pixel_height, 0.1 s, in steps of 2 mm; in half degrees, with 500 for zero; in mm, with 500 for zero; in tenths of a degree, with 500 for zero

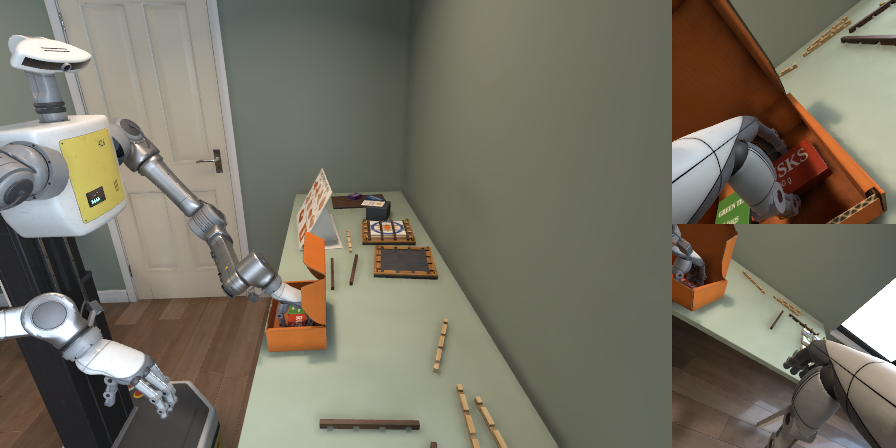R -396 590 536, 0 100 0, 99 0 -11, 104, tips 9 -10 133, 25 113 134, 7 113 136, -12 114 131. L -135 721 913, 0 100 0, -100 0 -5, 51, tips 13 -15 134, 25 -82 135, 7 -83 135, -11 -83 131. Base. Camera 1524, -1 39 92, 100 2 0

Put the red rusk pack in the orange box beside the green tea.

R140398467t500501501m500500500 L296326401500500500495t500499500i500501500m500501500r500501500 B500500500
